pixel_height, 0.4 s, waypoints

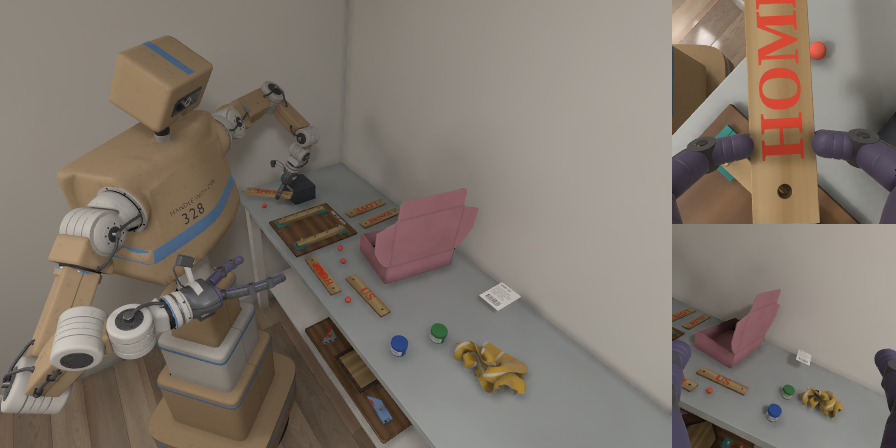R -141 544 558, 72 7 69, 67 -33 -67, 126, tips 0 -74 146, 0 74 147. L -213 918 1393, -40 91 10, 22 -1 98, 36, tips 0 26 130, 0 -27 130. Base. Camera 1030, 2 61 79, 100 -3 0

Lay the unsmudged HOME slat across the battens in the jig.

R255269486500500500500 L282196116500434500485t500487494i500520491 B500500500
